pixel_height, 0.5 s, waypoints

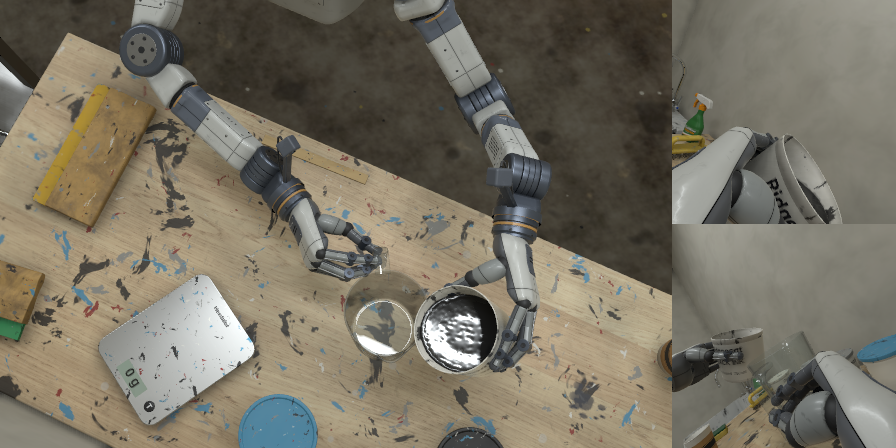R 47 1105 203, 95 15 -27, -20 -38 -91, 2, tips 17 38 124, 22 56 127, 4 53 125, -11 46 120, -27 49 109. L 168 990 83, -69 30 -66, -57 34 75, 96, tips 11 16 121, 22 -106 124, 3 -104 125, -13 -104 122, -28 -104 102. Camera 1269, -1 97 22, 100 1 0

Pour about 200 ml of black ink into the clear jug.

R371255165499500500498t495538478i495465480m501495498r501495497l500501500 L456320302495499483495t505443503i498530505m501517500r501504501l500499499
